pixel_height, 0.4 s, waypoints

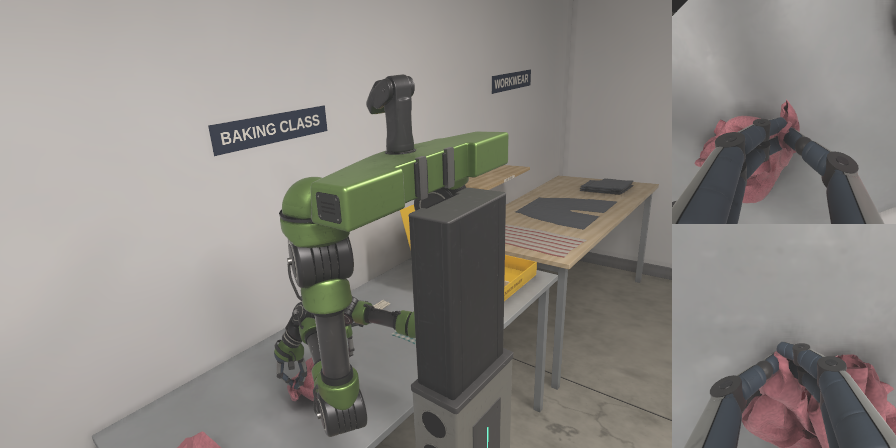R -66 993 1416, 0 100 0, 38 0 -92, 0, tips 0 -7 146, 12 1 147, -12 5 148. L -225 900 1160, 0 100 0, -100 0 -9, 0, tips 0 7 145, 12 -6 147, -12 -5 147. Base. Camera 1040, -3 32 95, 99 10 0

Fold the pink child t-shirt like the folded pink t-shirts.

R345340098500503500500t500524486i500481489m500478488 L287373165500506500500t500489495i500509496m500510495 B500500500
